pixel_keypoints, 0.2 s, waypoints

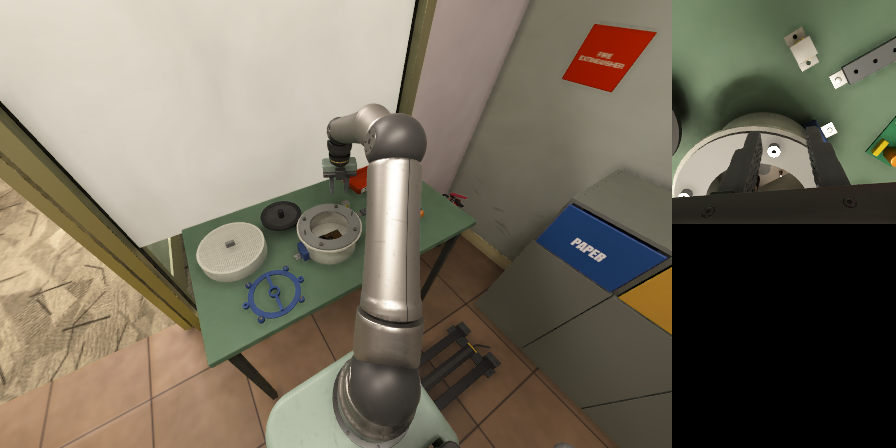R 12 -124 894, 0 68 73, 100 -6 5, 38. Base. Camera 723, 0 -68 -73

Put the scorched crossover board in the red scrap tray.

R496417457489459465505460458
